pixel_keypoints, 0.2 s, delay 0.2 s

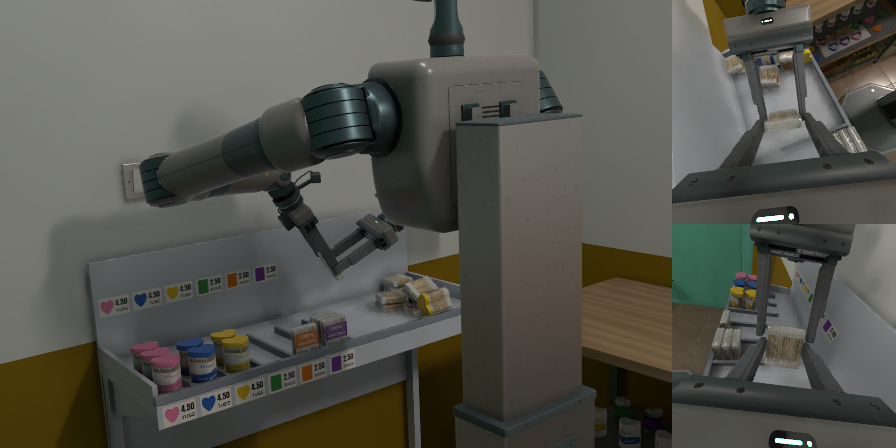R -9 99 1971, -80 57 -17, -39 -28 88, 65. L -27 80 1956, 47 76 45, 39 28 -88, 75. Base. Camera 630, -5 -98 -19

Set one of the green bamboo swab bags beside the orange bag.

R533516500503566496488548503 L465493500494555503482539498 B500500500
